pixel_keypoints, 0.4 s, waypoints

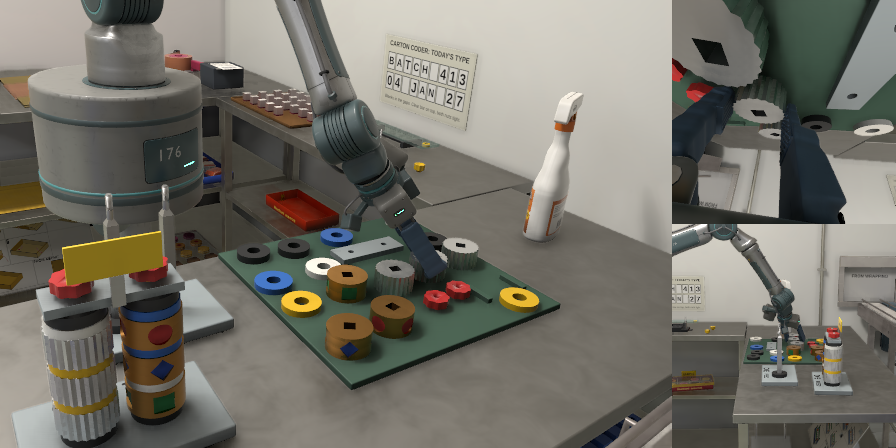R 137 39 1006, 49 68 55, -26 -49 84, 59. Camera 477, 7 -91 -41

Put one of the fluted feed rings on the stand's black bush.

R544418474585514481570485471
